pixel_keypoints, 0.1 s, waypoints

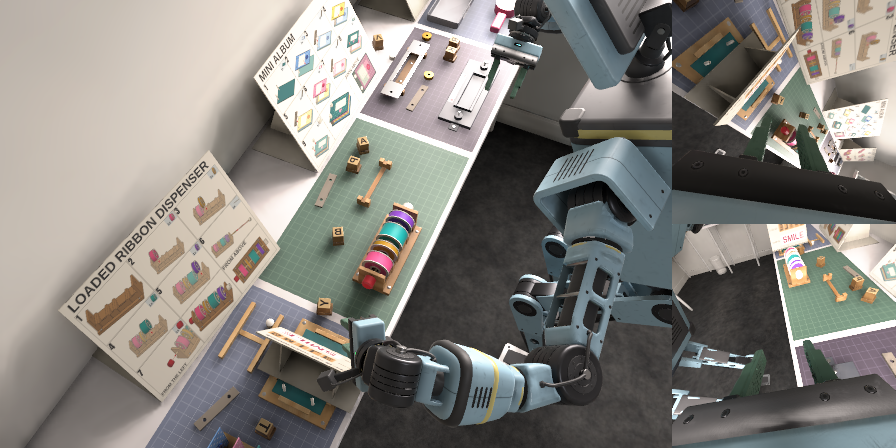R 402 -329 1511, -36 93 7, -90 -37 25, 52. L 22 198 1101, -31 -12 94, -7 -99 -15, 35. Base. Camera 1235, -1 -55 -84

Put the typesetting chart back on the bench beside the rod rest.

R681229500 L537743463511681467505727462 B500500500
